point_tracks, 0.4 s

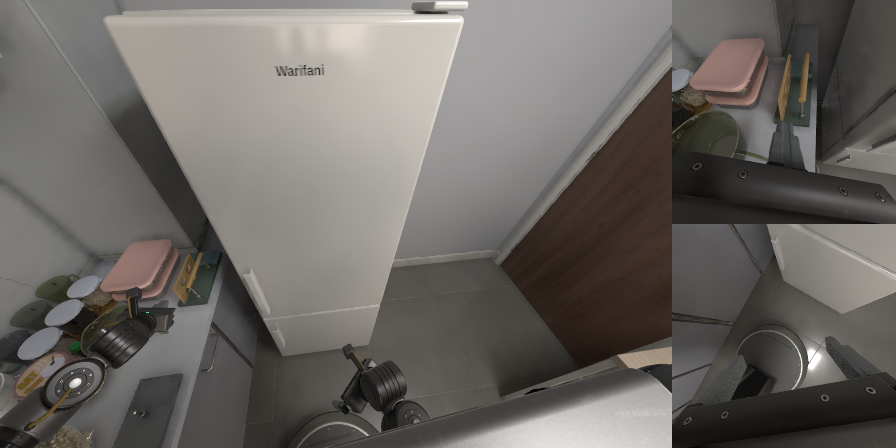R 40 457 640, -30 55 78, 63 -50 60, 110. L -526 247 682, -29 -5 96, 95 12 29, 0. Base. Camera 976, 0 -72 -70
0: (365.8, 383.1, 0.547)
1: (334.6, 405.4, 0.602)
2: (361.5, 363.1, 0.679)
10: (141.2, 322.9, 0.567)
11: (166.2, 304.0, 0.685)
12: (158.5, 303.9, 0.679)
base: (0.000, 0.000, 0.000)

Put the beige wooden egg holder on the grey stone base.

10: (140.7, 304.6, 0.606)
11: (174.2, 290.8, 0.729)
12: (155.3, 291.4, 0.718)
